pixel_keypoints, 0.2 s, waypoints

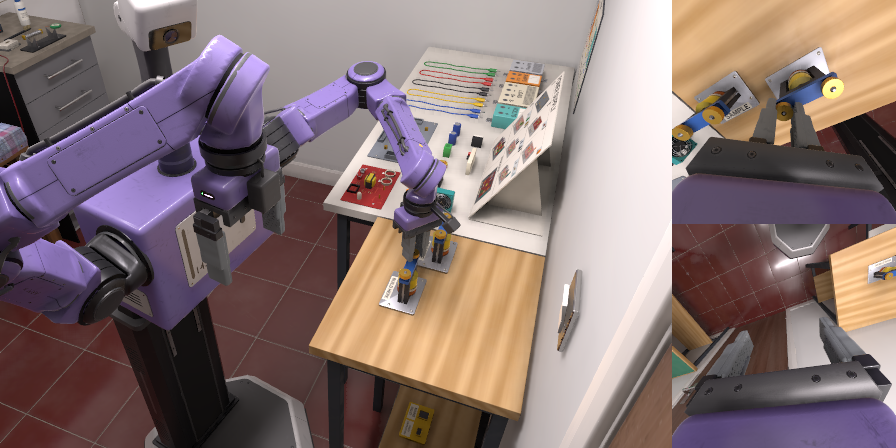R -106 27 672, 0 77 64, 52 -55 66, 94. L 173 61 1233, 0 77 64, -87 31 -37, 24. Base. Camera 941, 0 -77 -64

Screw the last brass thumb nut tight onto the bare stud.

R400408500 L581477499572540505580540494 B500500500
